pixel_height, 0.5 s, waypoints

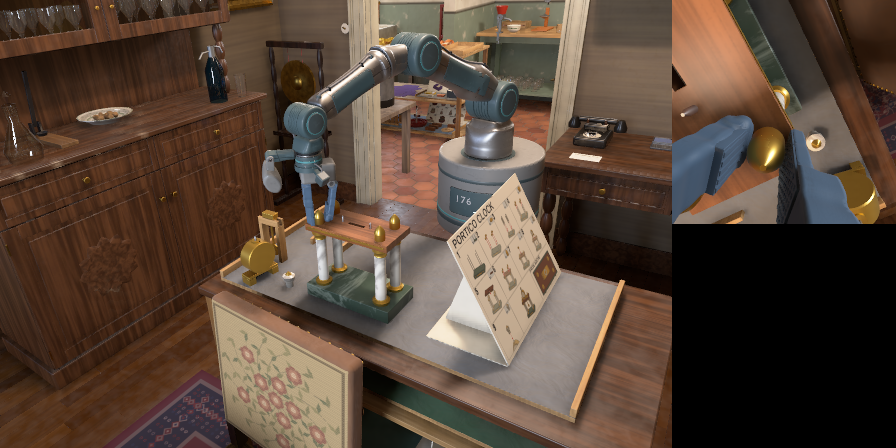R -88 561 1134, 0 100 0, -99 0 -17, 25. Base. Camera 796, -3 45 89, 100 6 0

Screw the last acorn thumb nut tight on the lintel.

R314218236500501500515 B500500500
